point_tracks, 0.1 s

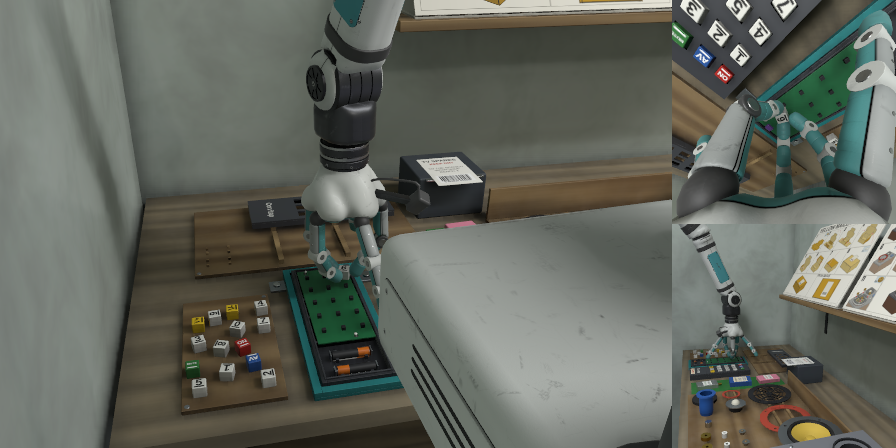R 10 58 810, 0 89 46, -99 7 -13, 13, tips 0 -14 146, 103 -34 137, 9 11 146, -10 12 146, -104 -34 136. Base. Camera 1289, 0 -89 -46
0: (343.2, 183.8, 0.754)
1: (355.3, 265.8, 0.812)
2: (330.4, 267.7, 0.808)
3: (0.000, -0.014, 0.146)
4: (0.103, -0.034, 0.137)
5: (0.009, 0.011, 0.146)
6: (-0.010, 0.012, 0.146)
7: (-0.104, -0.034, 0.136)
base: (0.000, 0.000, 0.000)

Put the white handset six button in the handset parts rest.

0: (333.6, 171.7, 0.789)
1: (341.4, 252.5, 0.844)
2: (326.9, 251.8, 0.846)
3: (0.000, -0.013, 0.145)
4: (0.104, -0.033, 0.136)
5: (0.008, 0.010, 0.146)
6: (-0.007, 0.010, 0.145)
